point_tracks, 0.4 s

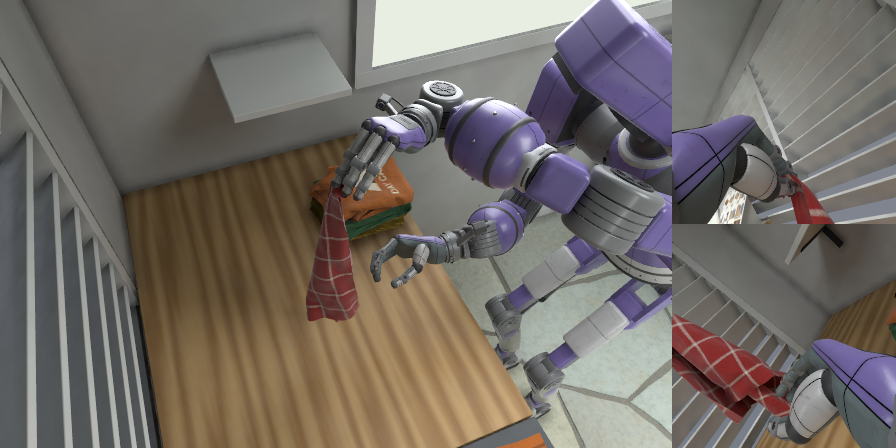R 99 101 985, -60 66 -45, -80 -47 37, 25, tips 15 26 124, 21 66 126, 4 67 125, -12 67 122. L 11 -57 694, -60 80 -5, 21 22 95, 0, tips 15 -40 125, 23 -50 126, 4 -46 125, -12 -47 122. Base. Camera 1823, 0 -62 -78
0: (418.7, 233.7, 1.038)
1: (395.9, 281.0, 0.976)
2: (376.5, 269.1, 0.993)
3: (0.015, 0.026, 0.124)
4: (0.021, 0.066, 0.126)
5: (0.004, 0.067, 0.125)
6: (-0.012, 0.067, 0.122)
10: (394.7, 112.7, 0.700)
11: (344.3, 183.8, 0.704)
12: (341.5, 179.5, 0.685)
13: (0.015, -0.040, 0.125)
14: (0.023, -0.050, 0.126)
15: (0.004, -0.046, 0.125)
16: (-0.012, -0.047, 0.122)
base: (0.000, 0.000, 0.000)

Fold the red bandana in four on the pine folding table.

0: (417.6, 252.0, 1.013)
1: (386.9, 293.1, 0.944)
2: (372.6, 282.2, 0.959)
3: (0.016, 0.035, 0.123)
4: (0.021, 0.060, 0.124)
5: (0.004, 0.064, 0.125)
6: (-0.012, 0.066, 0.122)
10: (394.7, 112.6, 0.700)
11: (344.3, 183.8, 0.704)
12: (341.4, 179.4, 0.685)
13: (0.017, -0.057, 0.119)
14: (0.020, -0.039, 0.122)
15: (0.004, -0.043, 0.123)
